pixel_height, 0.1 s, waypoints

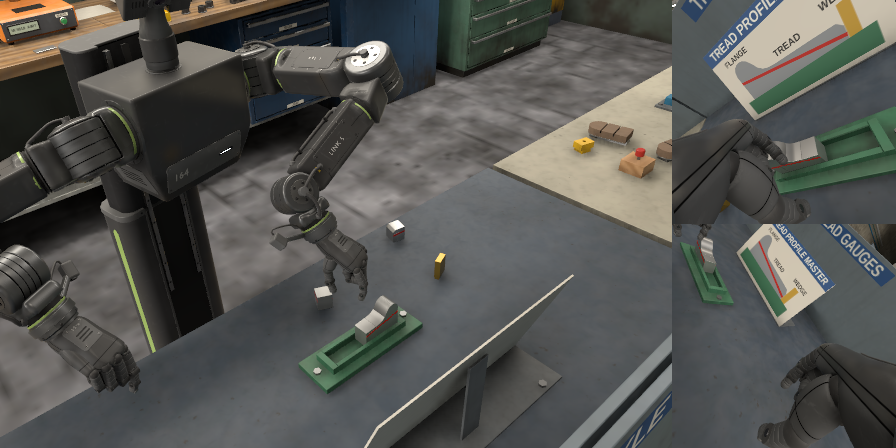R -344 655 568, 0 100 1, 94 0 -35, 27, tips 13 12 105, 12 67 106, 5 37 62, -8 34 55, -18 33 50. L -15 715 806, 0 100 0, -90 0 44, 27, tips 13 -12 105, 12 -66 106, 6 -37 62, -8 -34 53, -19 -34 48. Base. Camera 806, -3 57 82, 100 5 0

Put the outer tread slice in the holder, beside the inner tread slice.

R116380151500501500501t499500500i500500500m500500499r500499499l500500500 L332277084502450499499t500500500i500500500m500500500r500500502l500500500 B500500500
